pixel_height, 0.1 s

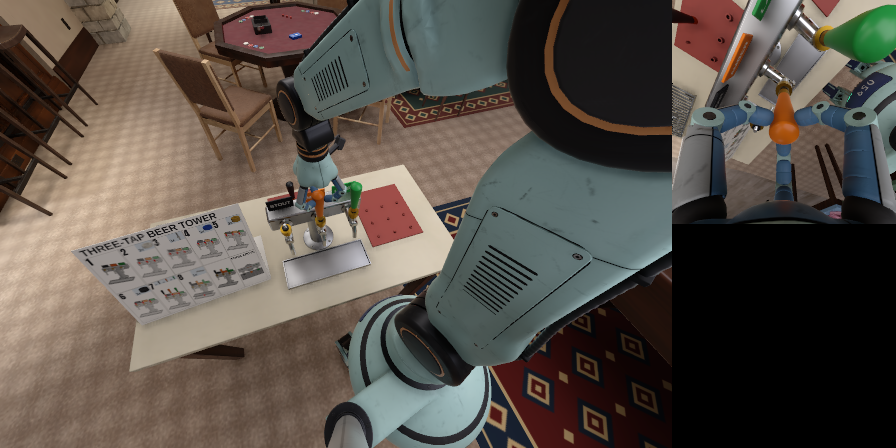R -44 446 347, 0 100 0, 41 0 -91, 26, tips 0 -21 132, 18 11 132, -19 10 132. Base. Camera 788, 0 85 53, 100 0 0

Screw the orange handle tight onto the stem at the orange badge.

R317198342500523500485t500503498i495497497m505498497 B500500500
